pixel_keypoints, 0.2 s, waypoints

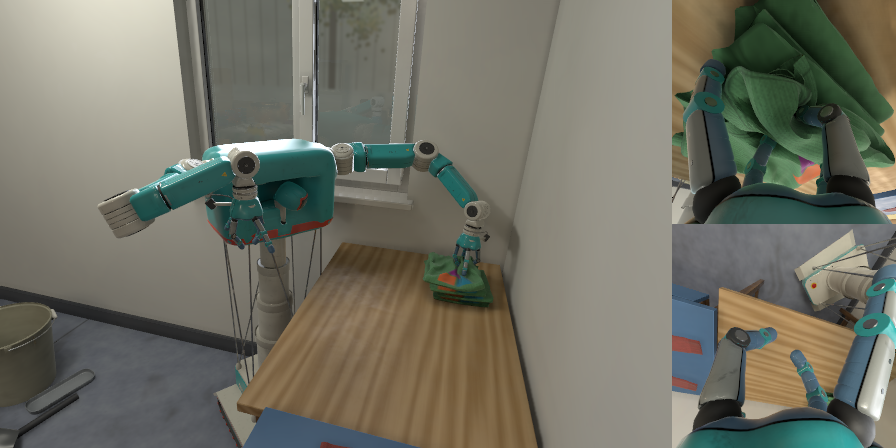R -228 48 1033, -3 92 38, 68 -26 69, 26, tips 0 -20 123, 96 0 108, 0 20 123, -96 0 108. L 468 155 1460, -14 94 30, 95 21 -21, 14, tips 0 18 122, 78 0 120, 0 -9 121, -84 0 118. Base. Camera 1560, 3 -93 -38

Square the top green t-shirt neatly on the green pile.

R409461500404531497420521502t500499500i501500500m500500500r500500500 L633517501628563502621561500t500499500i508500496m500499500r493500495
